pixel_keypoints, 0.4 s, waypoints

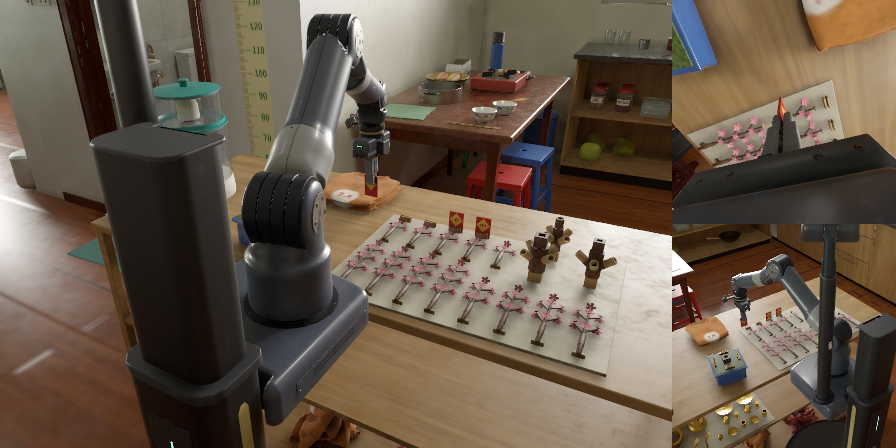R 96 -121 1424, 4 89 45, 57 -39 72, 3. Base. Camera 1449, -3 -90 -44

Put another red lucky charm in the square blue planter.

R480357487480423489484421485 B500500500
